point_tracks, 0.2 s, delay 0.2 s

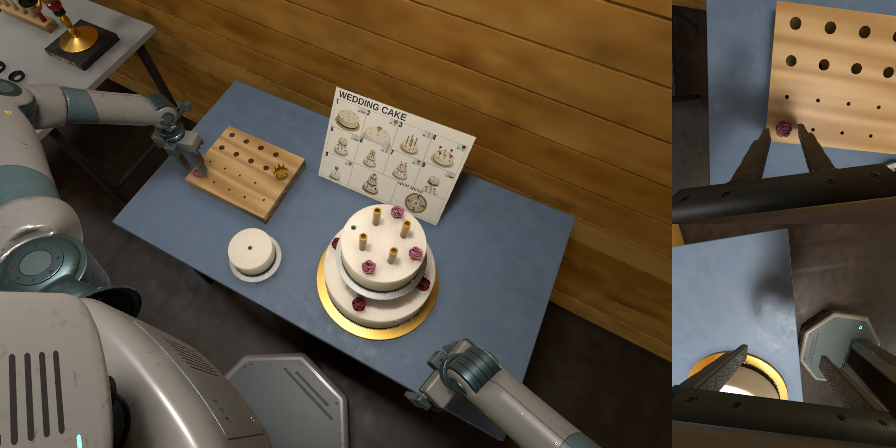R 214 340 900, -7 35 93, -69 66 -30, 128. L -448 -178 1254, 4 44 90, 97 20 -14, 48. Base. Camera 1116, -3 -44 -90
0: (446.4, 372.2, 0.788)
1: (448.7, 347.6, 0.922)
2: (408.2, 397.5, 0.878)
10: (179.4, 143.5, 1.146)
11: (204.0, 169.1, 1.249)
12: (184.3, 165.2, 1.258)
base: (0.000, 0.000, 0.000)

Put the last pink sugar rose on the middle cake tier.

10: (182.5, 148.7, 1.167)
11: (206.4, 173.3, 1.270)
12: (187.0, 169.5, 1.279)
